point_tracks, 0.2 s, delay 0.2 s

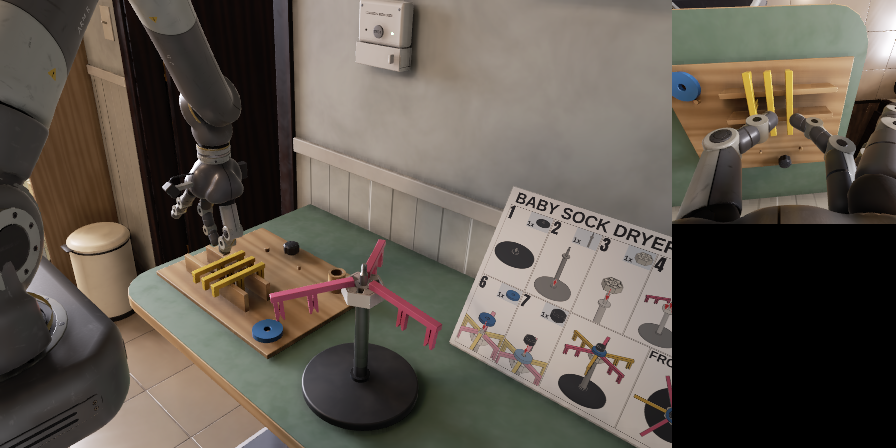R -231 31 1104, -5 86 50, -64 -41 65, 15, tips 0 -20 176, 30 125 157, 0 18 178, -30 123 159. Base. Camera 1497, 1 -89 -46
0: (215.0, 184.0, 1.043)
1: (222.9, 242.3, 1.092)
2: (214.1, 234.6, 1.115)
3: (0.000, -0.020, 0.176)
4: (0.030, 0.125, 0.157)
5: (0.000, 0.018, 0.178)
6: (-0.030, 0.123, 0.159)
base: (0.000, 0.000, 0.000)

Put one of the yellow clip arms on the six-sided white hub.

0: (212.6, 185.6, 1.058)
1: (221.1, 242.6, 1.108)
2: (210.7, 235.7, 1.128)
5: (0.000, 0.017, 0.178)
6: (-0.030, 0.125, 0.157)
